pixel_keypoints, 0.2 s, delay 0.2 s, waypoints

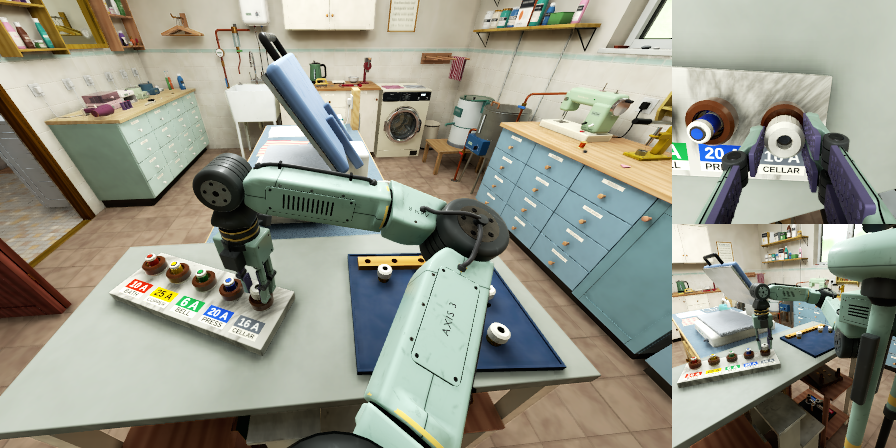R -165 133 513, 0 80 61, 96 17 -22, 35. Base. Camera 505, 0 -80 -60

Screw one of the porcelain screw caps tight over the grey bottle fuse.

R409529501412588500432596502 B500500500
